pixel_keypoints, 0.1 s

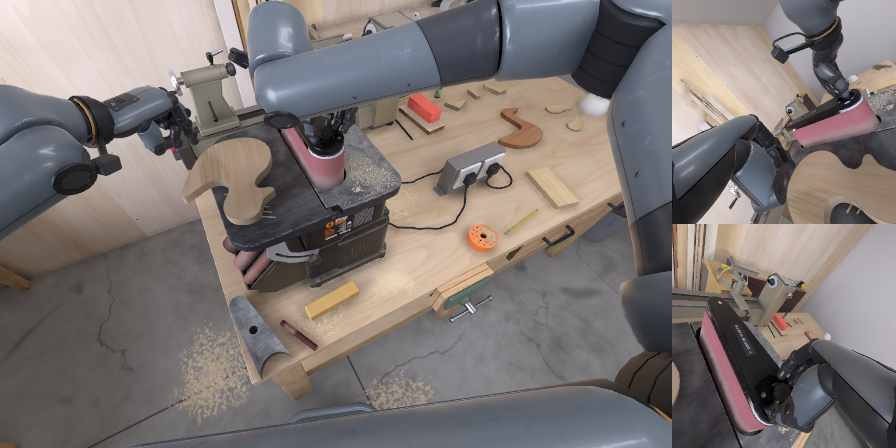R -24 -183 583, 0 58 81, 58 -66 48, 36, tips 17 20 123, 26 72 125, 6 73 124, -15 73 121. L -260 -152 535, 20 23 95, -43 89 -13, 0, tips 23 -44 81, 24 -48 124, 6 -44 75, -13 -40 67. Base. Head -7 54. Camera 1579, 0 -58 -81

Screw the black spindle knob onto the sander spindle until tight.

R485264501485369498489345502t500500500i500500500m500500500r500500500 L296306501350378500356363501t500500500i500501499m500500500r500500500 B500500500 E501500
